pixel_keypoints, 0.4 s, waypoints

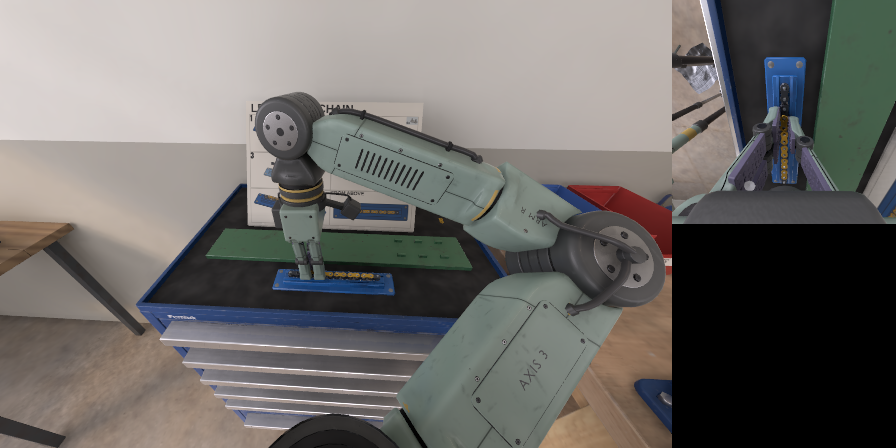R -42 80 415, 4 82 57, 6 -57 82, 9. Base. Head -1 37. Camera 355, 0 -80 -60

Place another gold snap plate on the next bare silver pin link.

R467481500474577484478551514 B500500500
